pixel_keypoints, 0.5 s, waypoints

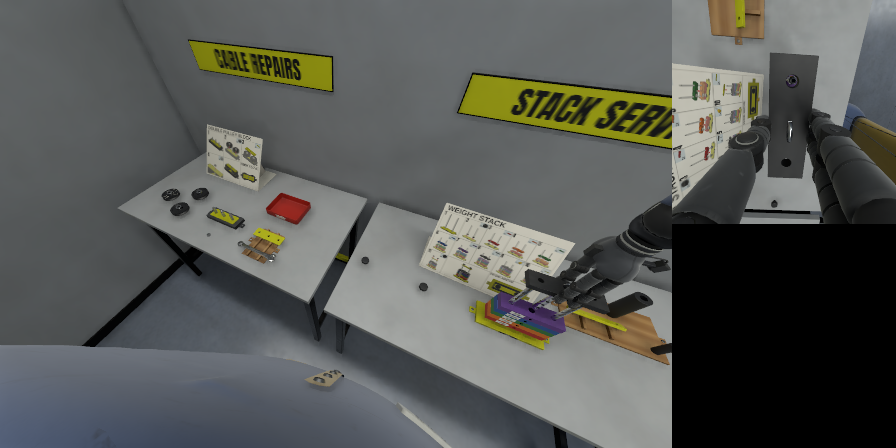R 641 167 616, 1 67 75, -43 67 -60, 49, tips 0 -29 190, 15 42 192, -15 42 192. Base. Camera 882, -1 -66 -75

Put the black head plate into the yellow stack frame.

R746576593711594571714617590t500601437i500427478m500434482 B500500500
